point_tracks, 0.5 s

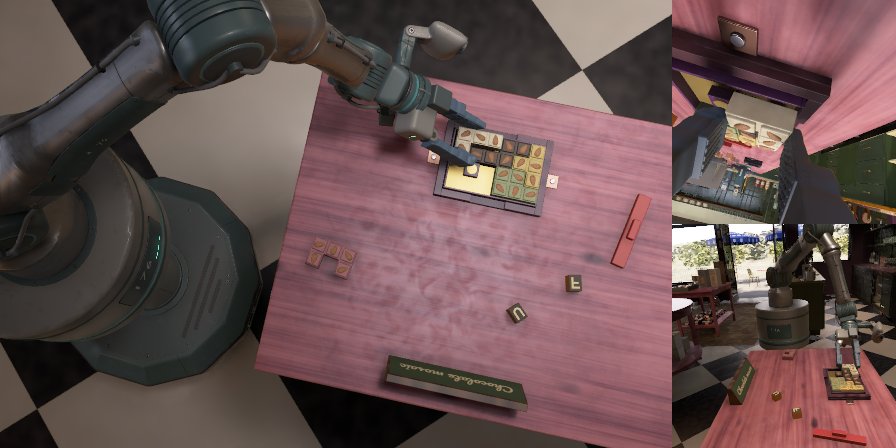R 226 -159 1266, 77 27 57, 21 -96 17, 48. Base. Camera 1272, -1 -17 -99
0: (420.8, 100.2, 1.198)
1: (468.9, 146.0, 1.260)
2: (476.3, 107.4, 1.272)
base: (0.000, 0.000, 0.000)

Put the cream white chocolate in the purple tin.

0: (420.6, 101.0, 1.204)
1: (468.3, 146.0, 1.268)
2: (475.6, 109.7, 1.279)
